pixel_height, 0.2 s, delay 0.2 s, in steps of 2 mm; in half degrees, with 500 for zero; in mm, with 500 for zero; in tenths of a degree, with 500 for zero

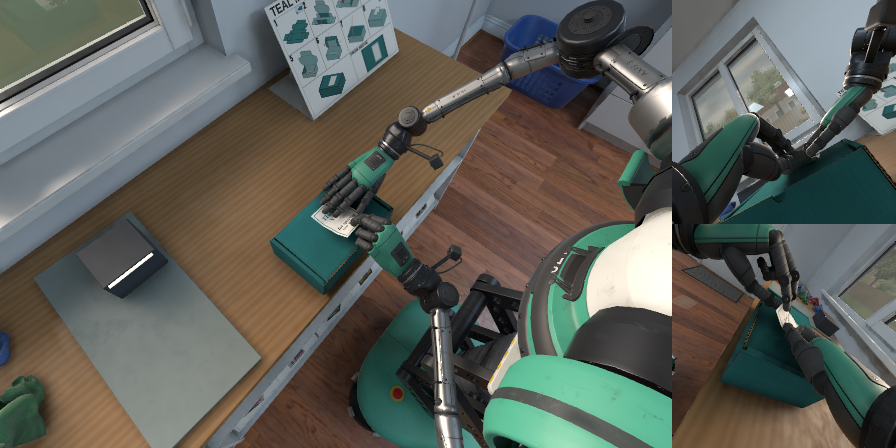R 80 728 440, -19 97 -17, -75 -26 -61, 30, tips 56 104 74, 27 144 96, 4 155 100, -17 146 97, -40 123 85. L 69 653 342, -67 42 62, 32 91 -27, 0, tips 15 -40 124, 23 -50 125, 6 -51 125, -10 -43 56, -22 -42 51. Base. Camera 1545, 3 89 46, 100 -3 0

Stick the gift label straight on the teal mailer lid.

R358207394500500500490t500500500i500501500m500498502r499501499l500500500 L358222446500500500500t502488496i498509497m500506497r500500500l500500500 B500500500
